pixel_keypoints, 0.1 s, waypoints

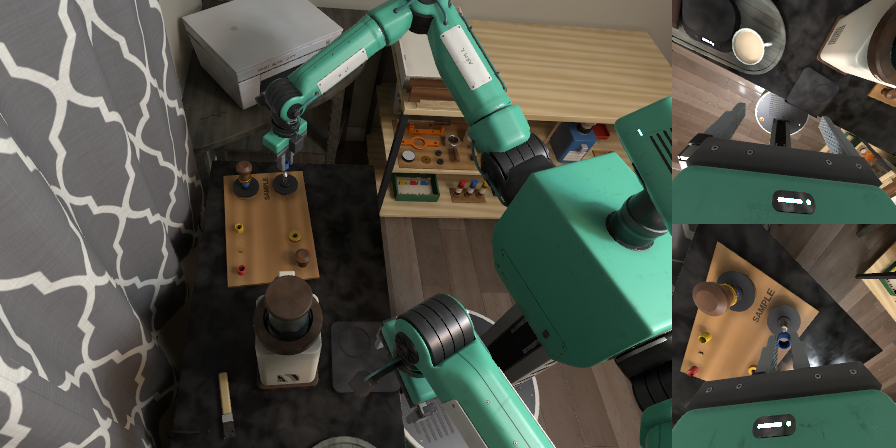R -131 -159 1163, -10 54 83, 61 -63 48, 20. L 96 242 707, -9 55 83, -35 -80 49, 110. Camera 1000, 10 -55 -83

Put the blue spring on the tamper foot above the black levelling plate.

R449358501444412503452402500 L579692500
